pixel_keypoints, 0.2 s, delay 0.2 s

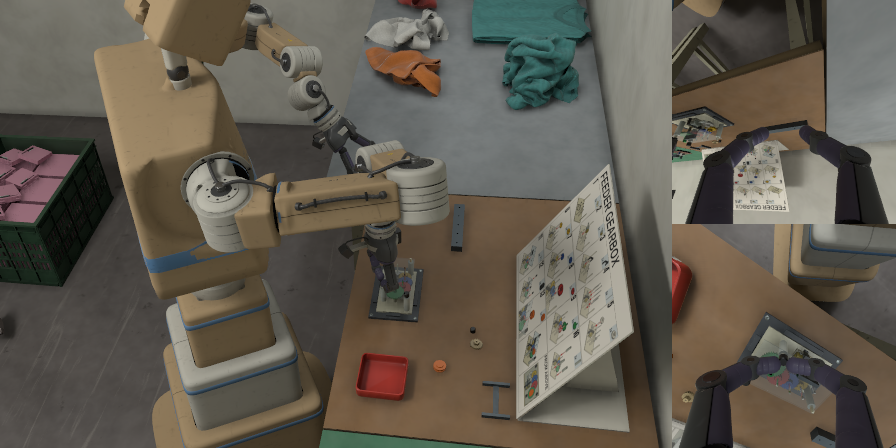R 95 120 1570, 7 74 67, -35 -61 71, 5, tips 0 -12 130, 0 10 130. L 84 -118 1764, 63 72 27, 43 -62 65, 35, tips 0 26 146, 0 -25 147. Base. Camera 1196, -7 -75 -66

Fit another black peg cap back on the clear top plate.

R544523501547592502544582499t500502499i500497499 L503363500539413499532431501t500500500i500500500 B500500500
